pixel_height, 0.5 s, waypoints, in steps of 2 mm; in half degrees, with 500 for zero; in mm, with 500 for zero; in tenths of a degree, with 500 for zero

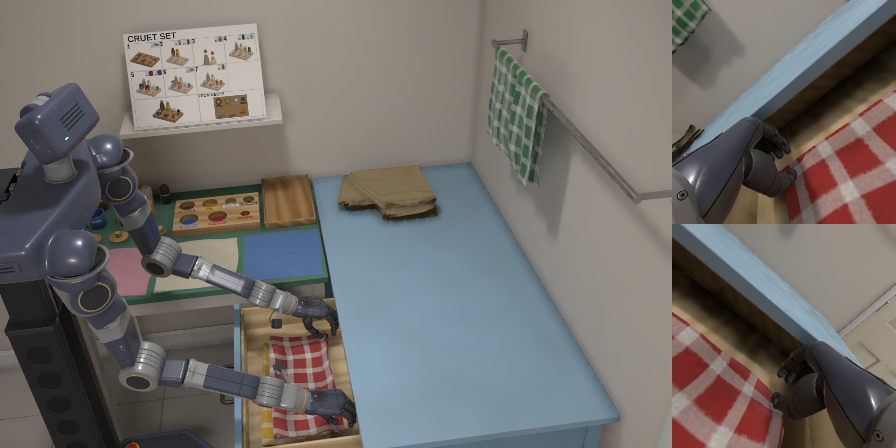R -49 1422 1182, 33 94 6, 93 -33 17, 22, tips 15 28 124, 21 66 125, 4 65 125, -13 66 121, -28 68 109. L -91 1422 1496, 33 94 3, -94 33 -8, 23, tips 15 -28 124, 21 -65 126, 4 -66 125, -13 -66 122, -28 -68 109. Base. Camera 2117, -3 57 82, 100 4 0

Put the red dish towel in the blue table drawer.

R325404376500498502501t500500500i500500500m500501501r500500500l500500500 L312319376500502502499t500499501i500500500m500500500r500500500l500500500 B500500500
